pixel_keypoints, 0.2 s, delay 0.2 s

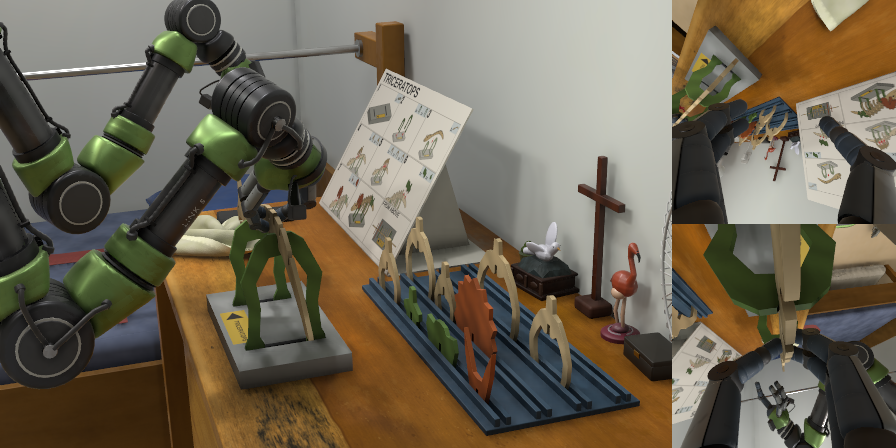R -88 -9 1310, -27 57 78, -93 4 -35, 0, tips 0 -8 143, 12 9 145, -12 9 145. L -113 -131 1607, 38 92 -9, 47 -10 88, 79, tips 0 49 145, 12 -48 147, -12 -47 147. Base. Camera 593, -4 -95 -32

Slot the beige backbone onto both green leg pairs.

R455413505441496503427497504t500517492i500482491m500481490 L404283500448379501414382499t500500500i500500500m500500500 B500500500
